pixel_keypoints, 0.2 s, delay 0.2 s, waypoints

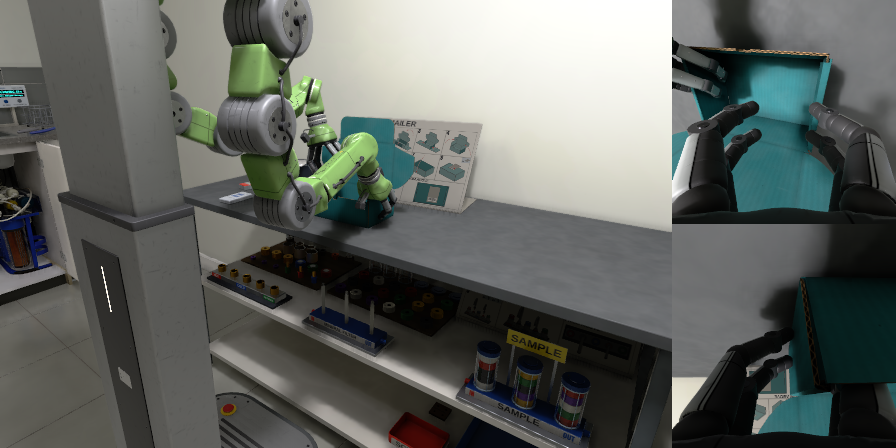R 140 -35 1235, 33 60 73, -83 -18 52, 10, tips 19 4 143, 18 30 146, -18 26 145, -18 3 142. L -19 -160 1321, 24 95 20, -79 7 61, 55, tips 19 35 147, 18 -36 147, -18 -35 147, -18 35 147. Base. Camera 421, 0 -94 -34

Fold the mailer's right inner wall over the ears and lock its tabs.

R536440500550482502543479498t500503500i500499500m500493499r500506499 L521373463521434468544427460t500500500i500500500m500499500r500500500 B500500500
